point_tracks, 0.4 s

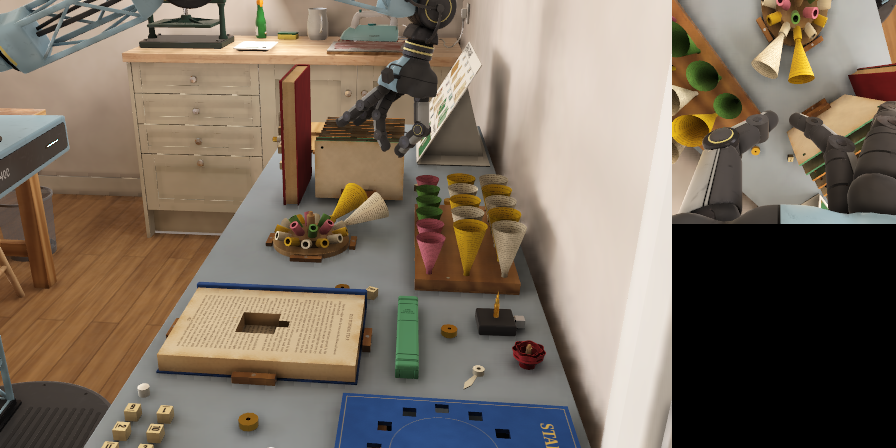R 119 -167 1425, -23 92 31, -75 -37 55, 14, tips 0 -20 176, 30 122 160, 0 17 178, -30 124 157. Base. Camera 1379, 0 -92 -38
0: (407.9, 84.9, 1.388)
1: (399.3, 144.6, 1.416)
2: (386.2, 139.6, 1.435)
3: (0.000, -0.020, 0.176)
4: (0.030, 0.122, 0.160)
5: (0.000, 0.017, 0.178)
6: (-0.030, 0.124, 0.157)
base: (0.000, 0.000, 0.000)

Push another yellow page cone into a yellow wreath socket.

0: (425.9, 70.0, 1.369)
1: (434.3, 130.9, 1.381)
2: (428.7, 129.5, 1.413)
4: (0.030, 0.126, 0.156)
5: (0.000, 0.018, 0.178)
6: (-0.030, 0.125, 0.157)
